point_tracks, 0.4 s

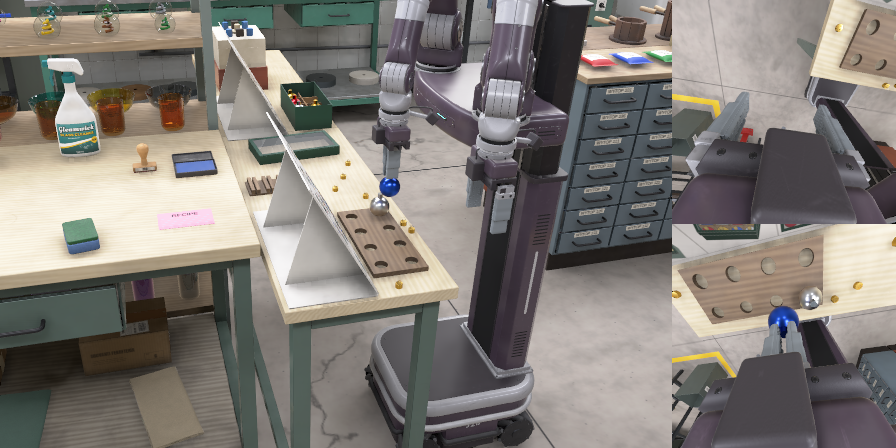R 128 -122 1624, -2 87 49, -27 -47 84, 11. L 281 -20 1303, -2 87 49, -26 -48 84, 94. Base. Camera 841, 2 -87 -49
0: (392.7, 122.2, 1.566)
1: (391.9, 173.5, 1.611)
2: (387.4, 168.0, 1.637)
10: (493.5, 153.5, 1.244)
11: (471.8, 198.5, 1.351)
12: (498.8, 227.0, 1.255)
base: (0.000, 0.000, 0.000)

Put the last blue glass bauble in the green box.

0: (378.9, 103.5, 1.641)
1: (378.5, 152.7, 1.687)
2: (374.6, 148.0, 1.712)
10: (493.3, 153.1, 1.244)
11: (471.6, 198.2, 1.351)
12: (498.6, 226.7, 1.256)
